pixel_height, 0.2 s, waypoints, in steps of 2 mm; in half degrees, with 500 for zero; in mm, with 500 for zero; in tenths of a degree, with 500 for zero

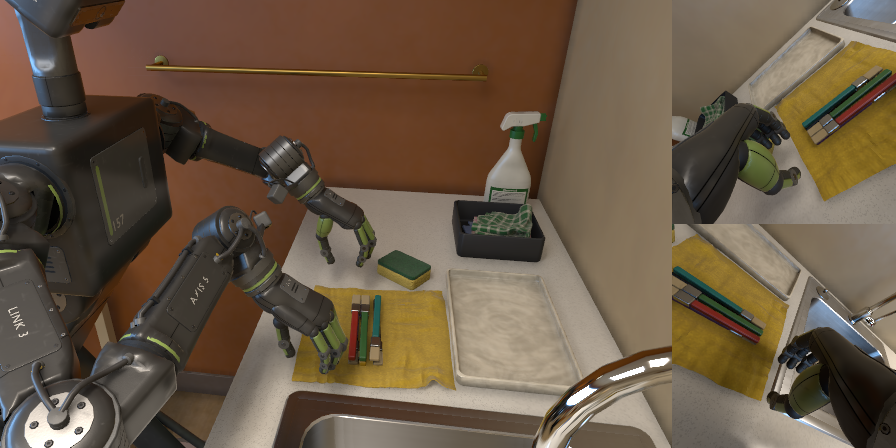R -38 512 576, 1 100 0, 99 -1 -17, 41, tips 15 19 124, 21 75 125, 4 75 125, -13 76 121, -28 78 109. L 20 494 814, 8 100 -2, -98 8 19, 41, tips 15 -19 124, 21 -75 125, 4 -75 125, -13 -76 122, -28 -77 109. Base. Camera 1483, 0 46 89, 100 0 0

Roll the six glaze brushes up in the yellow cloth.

R310347483501494500501t500499500i500500500m500500500r500500500l500500500 L338264488501496505501t500500500i500500500m500500500l500500500 B500500500
